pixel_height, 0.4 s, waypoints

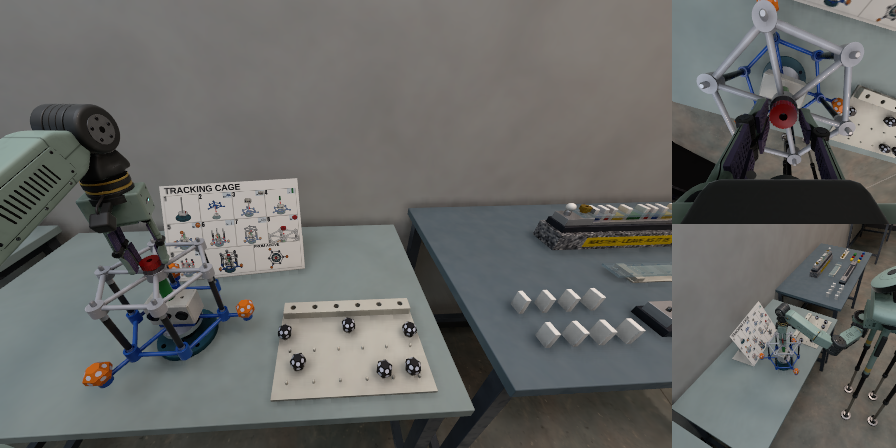R -376 330 378, 0 100 -1, 93 0 36, 39. Base. Camera 581, 0 55 83, 100 0 0

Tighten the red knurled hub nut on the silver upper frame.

R147257250500478500506 B500500500
